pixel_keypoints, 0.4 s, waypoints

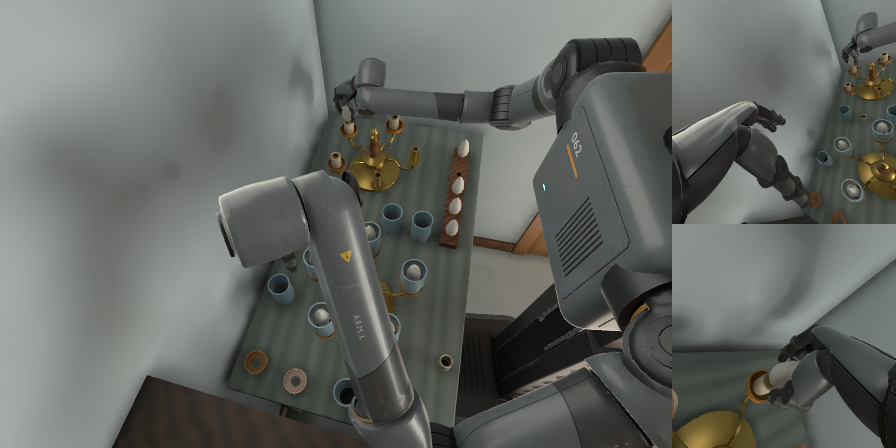R 37 -347 1189, 9 50 86, -55 -69 46, 43, tips 16 17 124, 26 76 125, 6 76 124, -13 41 61. L -99 15 578, 8 51 86, 55 69 -46, 96, tips 17 13 122, 29 -106 123, 6 -107 125, -13 -40 67. Base. Camera 1018, -8 -51 -86

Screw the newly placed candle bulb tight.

R508285501523334507499331493t501499500i500500500m500500501r500499505 L413444501453556500417475500t500500500r500500500 B500500500
